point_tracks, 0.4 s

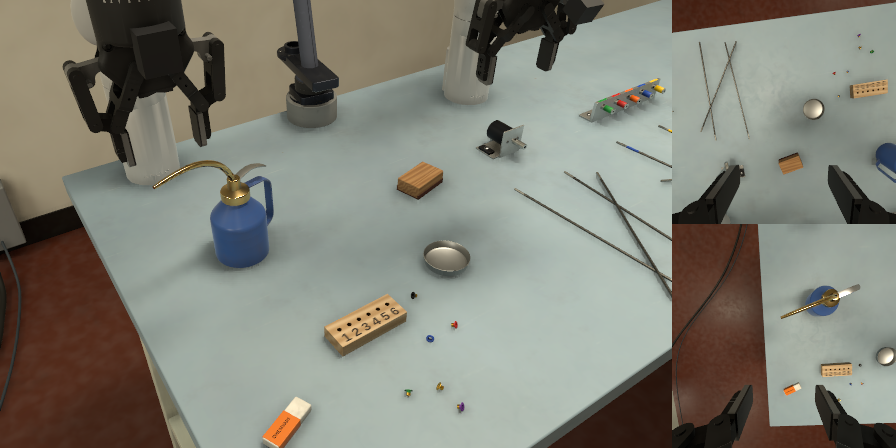R -166 -85 577, 0 78 62, 86 -32 40, 64. L 225 -196 748, 0 78 62, -90 27 -34, 85. Camera 577, 0 -78 -62
0: (135.7, 9.3, 0.503)
1: (117.8, 146.7, 0.560)
2: (203.4, 123.6, 0.594)
10: (534.9, -35.6, 0.674)
11: (480.7, 73.6, 0.730)
12: (548.2, 58.1, 0.766)

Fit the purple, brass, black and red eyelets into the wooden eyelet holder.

0: (186.0, 40.0, 0.499)
1: (191.7, 171.7, 0.561)
2: (219.0, 153.0, 0.587)
10: (534.9, -35.7, 0.674)
11: (480.8, 73.5, 0.730)
12: (548.3, 58.0, 0.766)
